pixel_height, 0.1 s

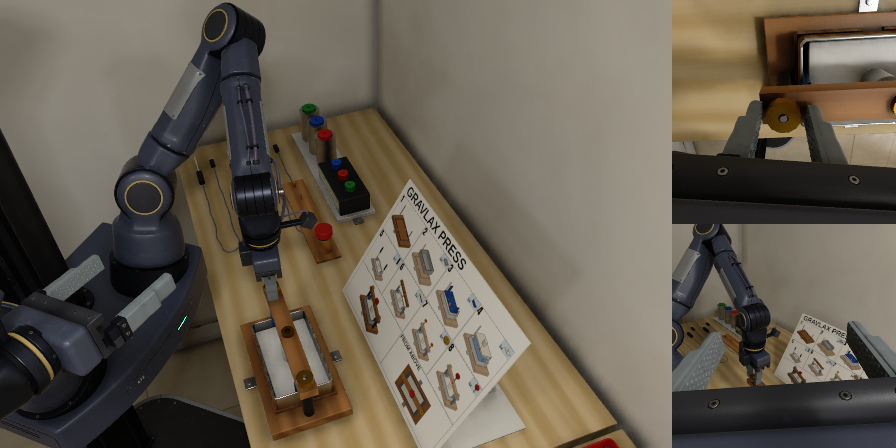R -263 497 477, 49 7 87, 86 -19 -47, 110. L -165 862 791, 0 100 0, 19 0 -98, 38. Base. Camera 993, -3 67 74, 100 5 0

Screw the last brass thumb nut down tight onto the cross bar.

R125275497500500500500 L270285131500500500482 B500500500
